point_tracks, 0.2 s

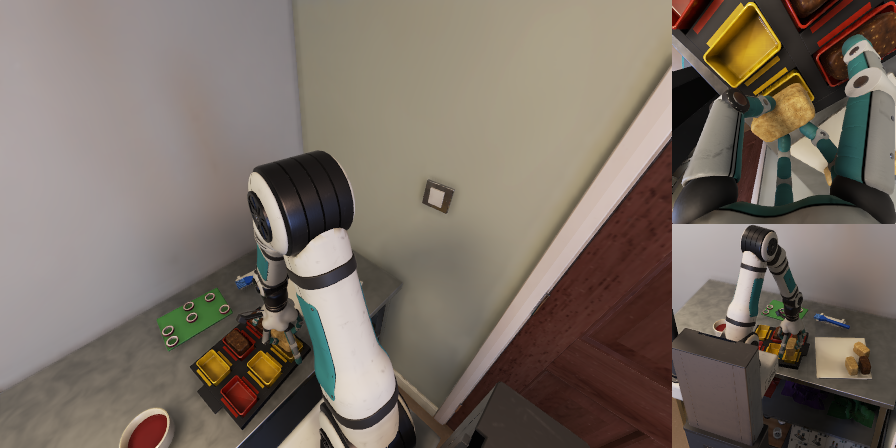R -160 332 817, 0 78 62, 62 -49 62, 43, tips 0 -30 147, 93 -30 143, 17 23 146, -17 24 147, -94 -30 143. Base. Camera 866, 0 -78 -62
0: (277.2, 309.2, 0.742)
1: (274.7, 339.9, 0.798)
2: (289.8, 324.6, 0.836)
3: (0.000, -0.030, 0.147)
4: (0.093, -0.030, 0.143)
5: (0.017, 0.023, 0.146)
6: (-0.017, 0.024, 0.147)
7: (-0.094, -0.030, 0.143)
base: (0.000, 0.000, 0.000)

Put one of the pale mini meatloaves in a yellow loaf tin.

0: (277.9, 310.5, 0.746)
1: (277.2, 339.1, 0.807)
2: (288.7, 327.5, 0.836)
3: (0.000, -0.023, 0.144)
4: (0.094, -0.031, 0.143)
5: (0.014, 0.020, 0.145)
6: (-0.014, 0.019, 0.145)
